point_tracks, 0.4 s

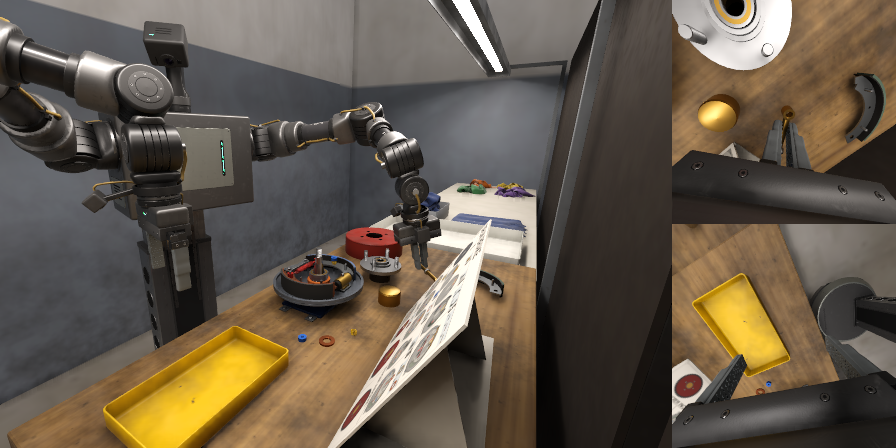R -289 82 551, -1 96 27, -72 -20 67, 110. L 227 106 848, 20 93 31, 96 -24 11, 8. Base. Camera 425, 2 -96 -27
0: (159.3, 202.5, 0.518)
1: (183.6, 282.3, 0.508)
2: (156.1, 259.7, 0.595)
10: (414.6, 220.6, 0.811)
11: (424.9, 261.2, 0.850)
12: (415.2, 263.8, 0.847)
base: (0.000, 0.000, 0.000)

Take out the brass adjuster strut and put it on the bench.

0: (158.9, 202.5, 0.518)
1: (183.2, 282.3, 0.508)
2: (155.8, 259.7, 0.595)
10: (419.7, 245.2, 0.828)
11: (428.1, 283.9, 0.868)
12: (421.5, 286.0, 0.865)
